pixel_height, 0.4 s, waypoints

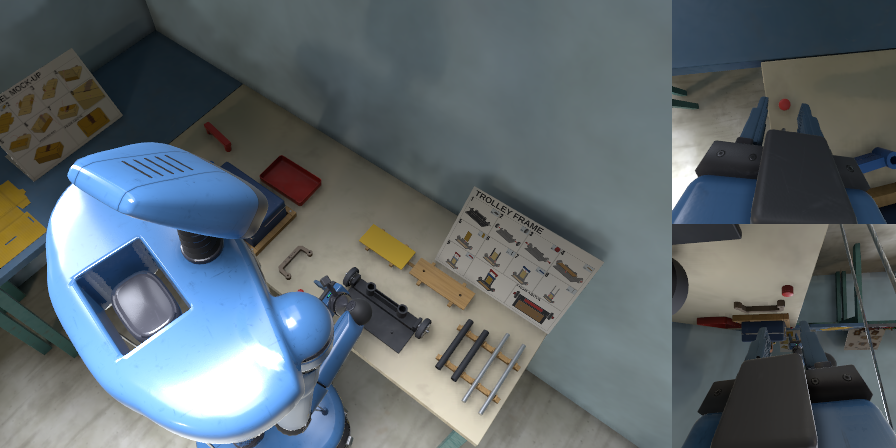R -85 1501 670, -60 59 55, -59 13 -79, 44. L -695 1523 1135, -34 79 51, 83 0 56, 44. Base. Camera 1593, -1 85 52, 100 1 0

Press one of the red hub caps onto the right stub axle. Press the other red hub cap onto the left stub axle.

R306291064490509512500 L146174069501500500500 B500500500
